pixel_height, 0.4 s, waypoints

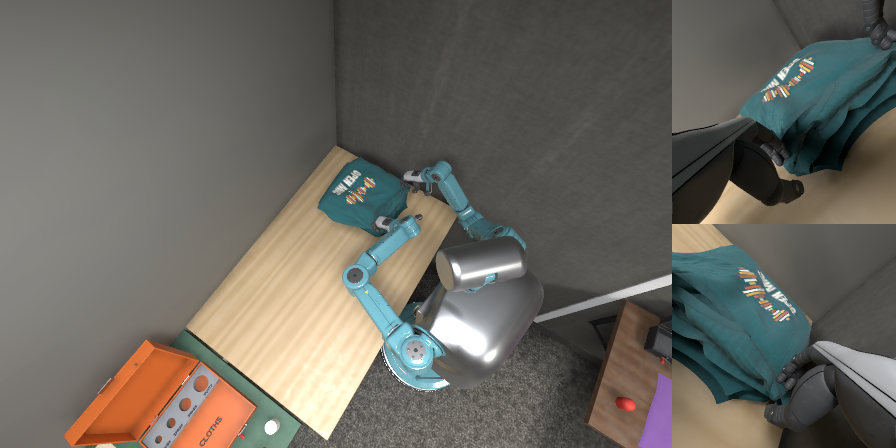R 313 1319 789, 5 100 -3, -79 6 61, 33, tips 15 23 124, 21 71 126, 4 71 125. L 184 1319 574, 4 100 -3, 79 -5 -61, 33, tips 15 -23 125, 21 -71 125, 4 -71 125. Base. Camera 1385, -2 91 42, 100 2 0

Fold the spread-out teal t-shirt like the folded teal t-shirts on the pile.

R413175167500500501501t500500500i500500499m500500500 L386221167501500500501t500500500i500500500m500500500 B500500500
